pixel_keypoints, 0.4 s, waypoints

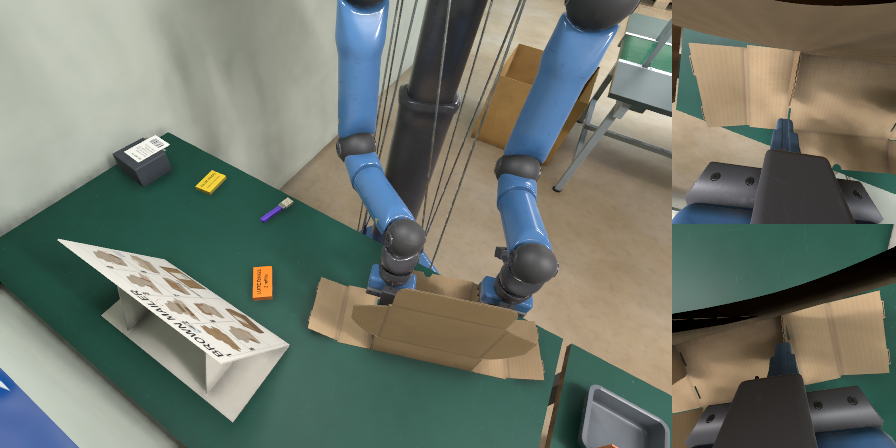R 106 206 821, -12 80 58, -96 -25 14, 0. L 344 211 820, -5 63 78, -96 -25 14, 0. Base. Camera 841, 5 -63 -78

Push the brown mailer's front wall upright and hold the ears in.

R555579505550637505539632506 L672588498644628495656633494 B500500500
